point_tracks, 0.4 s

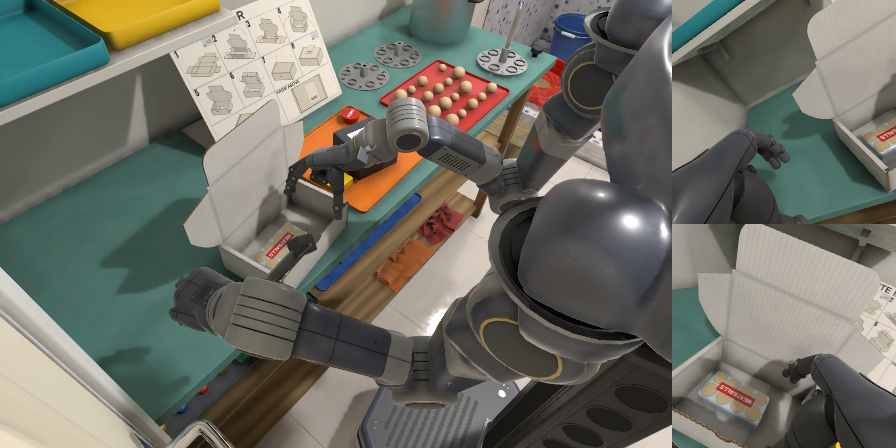R -42 -45 840, -26 78 58, -85 -46 24, 95, tips 15 -8 124, 23 103 125, 7 102 126, -10 41 65, -22 40 59. L -167 125 639, -6 48 87, 84 50 -22, 62, tips 15 -8 124, 24 -85 125, 7 -85 125, -10 -41 66, -21 -39 59. Base. Camera 1544, 2 -65 -76
0: (328.7, 144.9, 0.771)
1: (338.8, 213.2, 0.826)
2: (288.6, 186.4, 0.854)
3: (0.015, -0.008, 0.124)
4: (0.023, 0.103, 0.125)
5: (0.007, 0.102, 0.126)
6: (-0.010, 0.041, 0.065)
7: (-0.022, 0.040, 0.059)
10: (204.5, 277.9, 0.534)
11: (243.5, 323.7, 0.630)
12: (199.6, 293.5, 0.648)
13: (0.015, -0.008, 0.124)
14: (0.024, -0.085, 0.125)
15: (0.007, -0.085, 0.125)
16: (-0.010, -0.041, 0.066)
17: (-0.021, -0.039, 0.059)
base: (0.000, 0.000, 0.000)

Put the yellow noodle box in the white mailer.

0: (362.6, 123.7, 0.799)
1: (374.7, 188.9, 0.861)
2: (326.7, 163.7, 0.897)
3: (0.015, -0.011, 0.123)
4: (0.023, 0.104, 0.125)
5: (0.007, 0.104, 0.126)
6: (-0.010, 0.040, 0.065)
7: (-0.021, 0.039, 0.060)
10: (204.7, 277.8, 0.534)
11: (243.7, 323.7, 0.630)
12: (199.7, 293.4, 0.648)
13: (0.015, -0.008, 0.125)
16: (-0.010, -0.040, 0.065)
